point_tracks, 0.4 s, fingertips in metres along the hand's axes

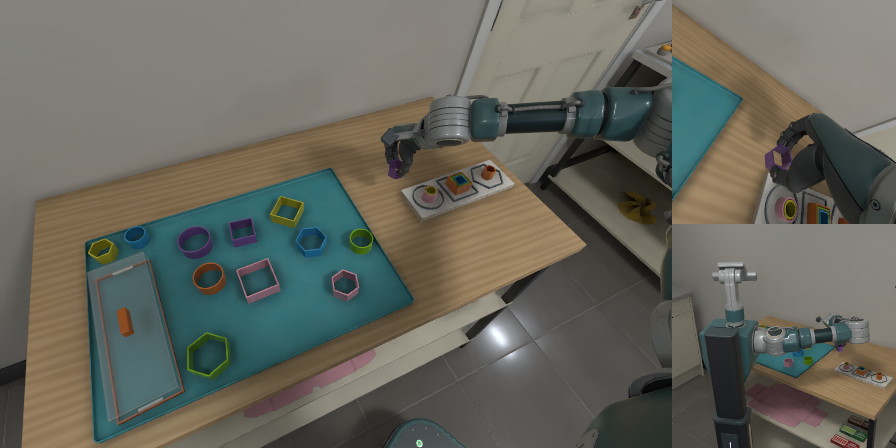R 143 -137 813, -3 59 81, -31 -77 55, 31, tips 15 23 124, 23 69 126, 6 70 125, -10 41 57, -22 41 52. Base. Camera 1493, 3 -60 -80
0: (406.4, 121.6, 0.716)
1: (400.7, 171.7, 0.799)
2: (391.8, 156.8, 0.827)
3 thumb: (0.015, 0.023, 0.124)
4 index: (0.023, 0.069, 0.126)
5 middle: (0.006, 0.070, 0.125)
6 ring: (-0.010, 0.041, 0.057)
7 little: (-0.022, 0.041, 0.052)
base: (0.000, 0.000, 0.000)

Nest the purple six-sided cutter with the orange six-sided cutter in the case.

0: (452.9, 116.4, 0.733)
1: (441.4, 163.8, 0.819)
2: (433.6, 153.7, 0.839)
3 thumb: (0.016, 0.035, 0.122)
4 index: (0.023, 0.062, 0.124)
5 middle: (0.006, 0.066, 0.123)
6 ring: (-0.011, 0.042, 0.057)
7 little: (-0.022, 0.042, 0.051)
